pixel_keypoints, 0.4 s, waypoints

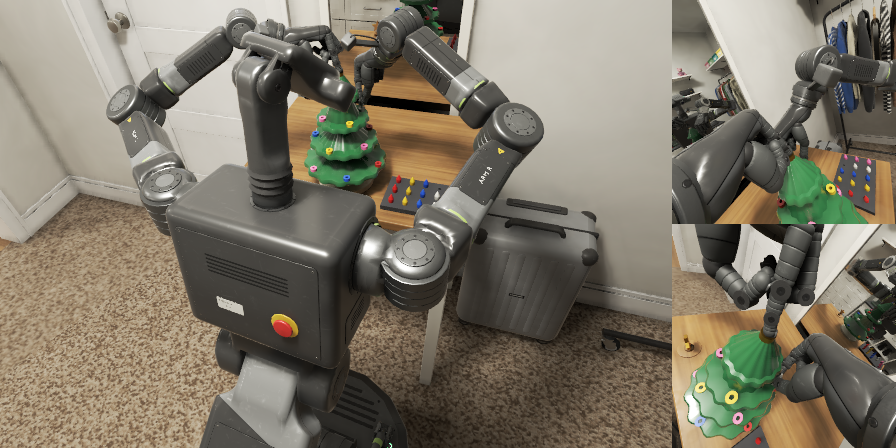R 64 -305 1104, -8 74 66, -32 -65 69, 0, tips 15 37 124, 17 58 125, 6 45 63, -10 43 56, -22 42 51. L 4 -352 1034, 63 64 44, -74 66 9, 0, tips 21 -44 80, 17 -47 124, 6 -44 74, -10 -40 66, -22 -39 60. Base. Camera 1596, -7 -71 -70

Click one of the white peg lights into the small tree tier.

R532243507t502515495i502486494m500500500r500500500l500500500 L467204506497275505504267506t499500500i499498500m500500500r500500500l500500500 B500500500
